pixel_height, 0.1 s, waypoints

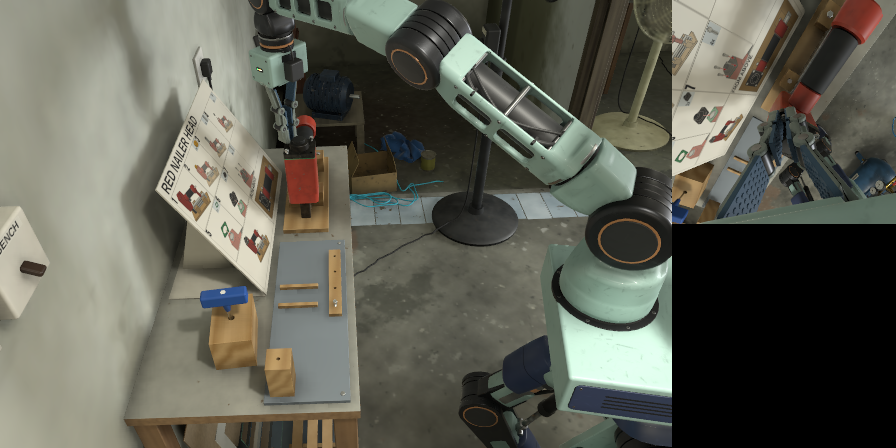R -125 569 990, 0 100 0, 69 -1 73, 7. Base. Camera 783, -3 64 77, 100 4 0

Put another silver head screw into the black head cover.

R286131214500500500511 B500500500
